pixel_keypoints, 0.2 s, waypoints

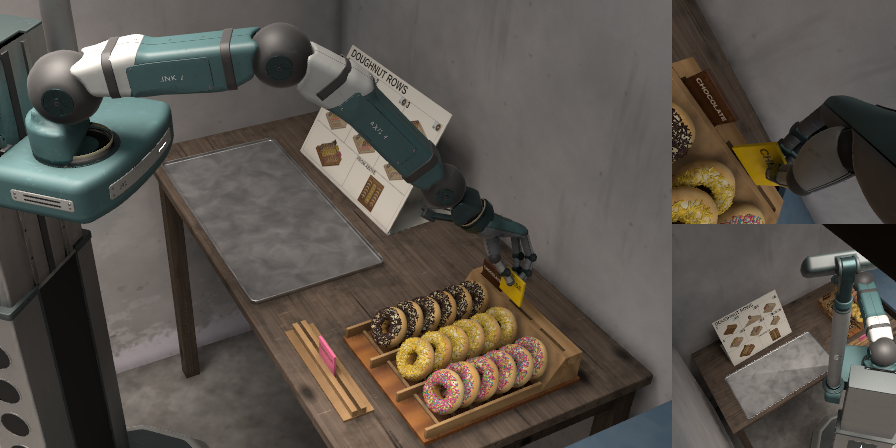R 321 96 1568, 23 95 22, 87 -30 38, 0, tips 15 39 124, 21 54 125, 4 54 125. Base. Camera 1903, 1 -82 -57

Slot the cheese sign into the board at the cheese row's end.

R674493507682588506690583506t502515495i499490496m500494497 B500500500
